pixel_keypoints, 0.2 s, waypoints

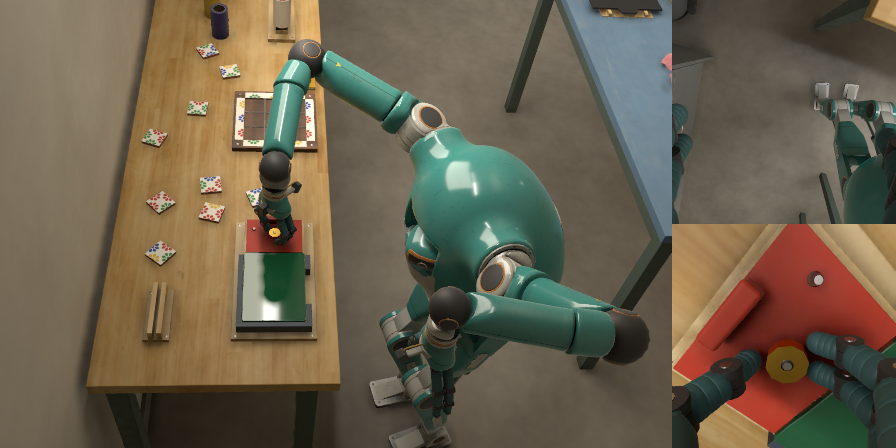R -155 21 1874, -7 64 77, 75 55 -38, 31, tips 0 -25 145, 12 24 146, -12 24 146. L 175 291 1439, -7 64 77, -31 -74 59, 126, tips 0 75 145, 12 -74 147, -12 -74 147. Base. Camera 1518, 7 -64 -77

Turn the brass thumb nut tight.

R438464500426507496449515503t500501500i500500500m500500500 L600676500 B500500500
